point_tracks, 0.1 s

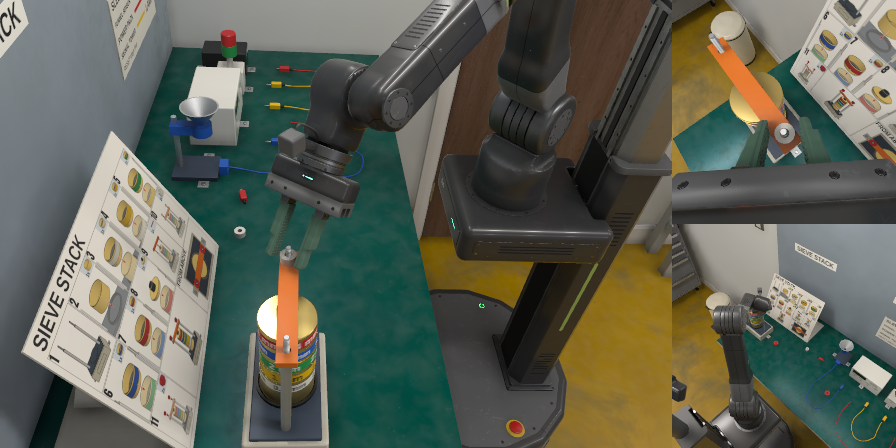R -64 39 762, -35 92 16, -86 -39 33, 34. Base. Camera 1602, 6 -73 -68
0: (318.3, 167.6, 0.742)
1: (304.0, 260.3, 0.753)
2: (270.5, 244.0, 0.771)
base: (0.000, 0.000, 0.000)

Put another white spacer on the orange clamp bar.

0: (319.3, 164.2, 0.742)
1: (305.1, 256.9, 0.753)
2: (271.5, 240.7, 0.770)
